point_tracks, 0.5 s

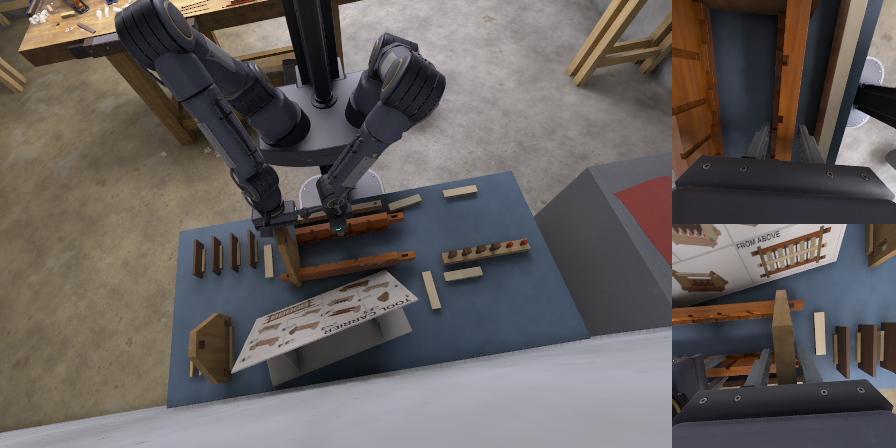R -145 36 875, 13 59 80, -98 18 2, 36. L 11 7 985, 10 41 91, -15 -89 42, 38. Base. Camera 947, -10 -41 -90
0: (271.6, 208.9, 0.780)
1: (293.7, 233.8, 0.874)
2: (274.2, 237.4, 0.876)
10: (334.7, 208.2, 0.876)
11: (337.2, 217.2, 0.997)
12: (340.0, 233.5, 0.972)
base: (0.000, 0.000, 0.000)

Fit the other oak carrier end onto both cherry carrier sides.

0: (267.5, 201.2, 0.754)
1: (291.1, 227.5, 0.849)
2: (270.5, 231.3, 0.851)
10: (334.9, 202.7, 0.847)
11: (337.5, 212.6, 0.968)
12: (340.5, 229.2, 0.944)
